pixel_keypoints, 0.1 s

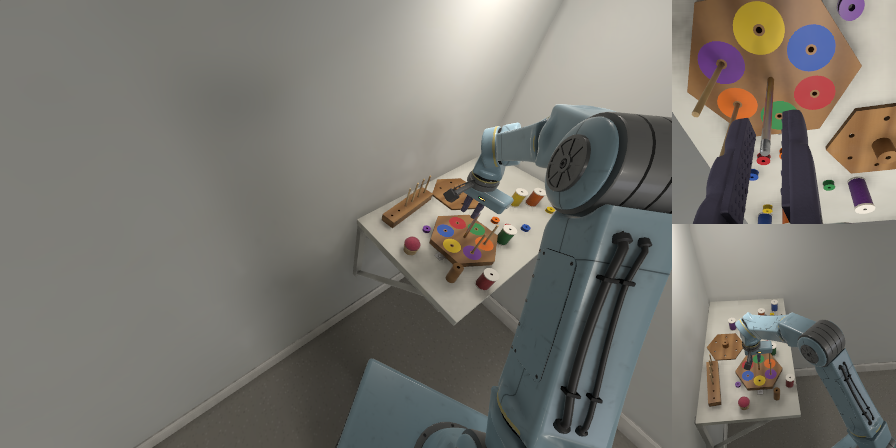R 355 -42 697, 0 64 77, -60 -61 51, 19. Base. Camera 656, 0 -65 -76

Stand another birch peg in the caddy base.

R626407543615465540604453538 B500500500
